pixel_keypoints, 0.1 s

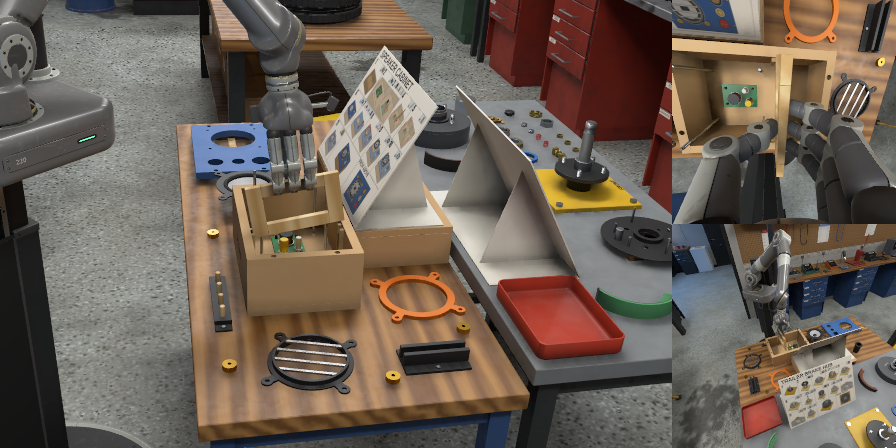R -83 -85 1572, 8 93 36, 19 35 -92, 6, tips 0 -18 175, 30 11 177, 0 11 178, -30 11 178. Base. Camera 1694, 5 -88 -47

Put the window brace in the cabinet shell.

R459335498459425496461429499t500523490i500490496m500489496r500486494 B500500500
